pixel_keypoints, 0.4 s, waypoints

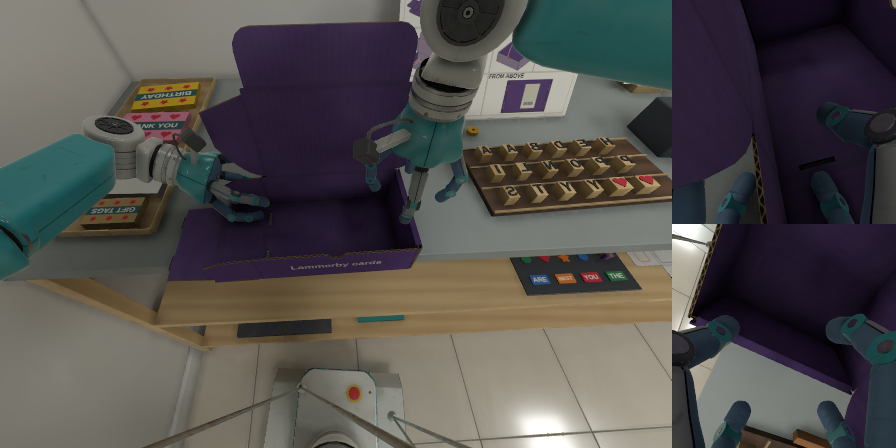R 102 -49 371, 0 56 83, 22 -81 55, 79, tips 0 -47 124, 45 0 124, 0 45 124, -45 0 124. L -125 -51 450, 91 27 32, 20 40 -90, 62, tips 0 38 123, 37 0 123, 0 -38 123, -37 0 124. Base. Head 3 56. Camera 1184, 0 -57 -82

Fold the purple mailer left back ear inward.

R569329474573494474528410486t500494499i509500499m500509499r491500499 L352427514425475508428450516t500501500i497500500m500500500r479500499 B500500500
